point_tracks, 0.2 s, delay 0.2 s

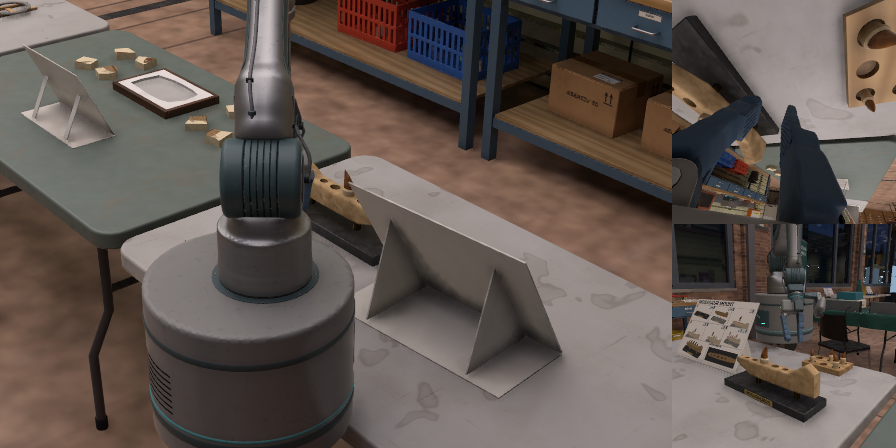R -107 -43 2318, 1 59 81, -100 3 -1, 29. Base. Camera 1229, 0 -87 -49
0: (280.5, 166.1, 2.221)
1: (295.3, 201.8, 2.319)
2: (271.7, 202.7, 2.318)
base: (0.000, 0.000, 0.000)

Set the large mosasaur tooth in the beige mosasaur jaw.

0: (252.6, 175.7, 2.205)
1: (265.1, 224.8, 2.276)
2: (242.8, 219.5, 2.288)
